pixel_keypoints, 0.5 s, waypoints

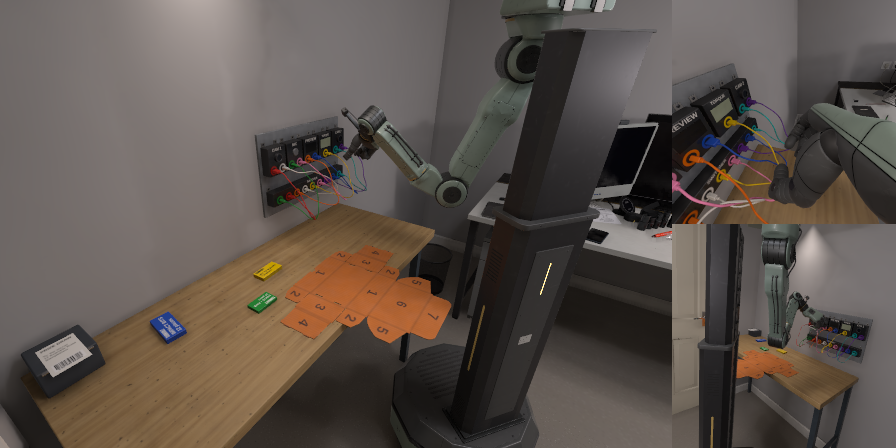R 60 -257 1284, -49 54 68, 60 -36 72, 16, tips 22 32 129, 23 81 131, 7 53 89, -13 48 80. Base. Camera 689, 0 -89 -45

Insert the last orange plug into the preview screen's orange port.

R558371471532403470538398477t500499500i500501500m500500500r500500499 B500500500
